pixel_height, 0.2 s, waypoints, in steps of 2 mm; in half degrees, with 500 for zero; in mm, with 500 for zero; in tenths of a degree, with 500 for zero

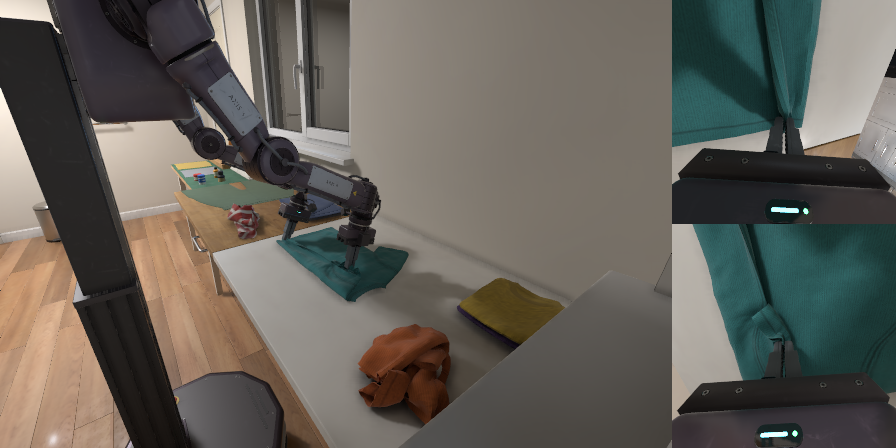R 37 476 809, -22 97 -15, 80 26 54, 3. L -190 482 1025, -36 90 -24, -75 -43 -50, 4. Base. Camera 1305, 0 39 92, 100 1 0

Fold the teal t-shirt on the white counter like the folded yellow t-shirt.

R347264414500500500498 L285236411500500500496 B500500500
